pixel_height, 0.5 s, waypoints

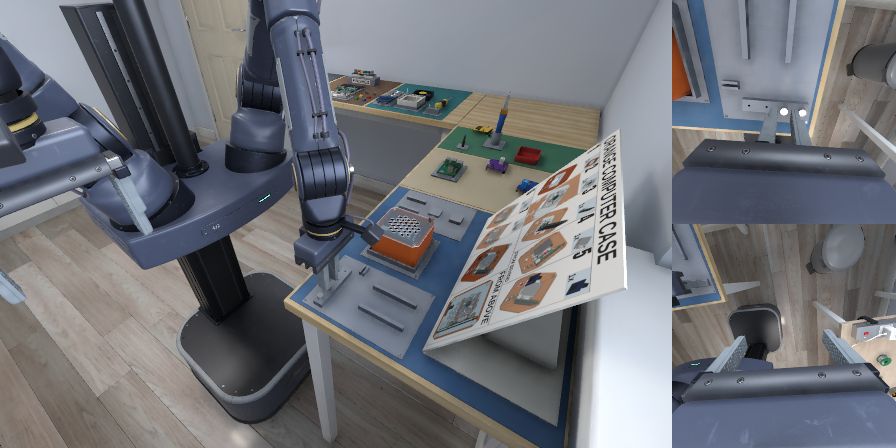R -269 211 229, 0 100 0, -62 0 -78, 110. L -30 443 390, 0 100 0, -57 0 -82, 18. Base. Camera 484, -2 62 78, 100 4 0

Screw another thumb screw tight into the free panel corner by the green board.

R082251273500500500500 L328282027500500500489 B500500500
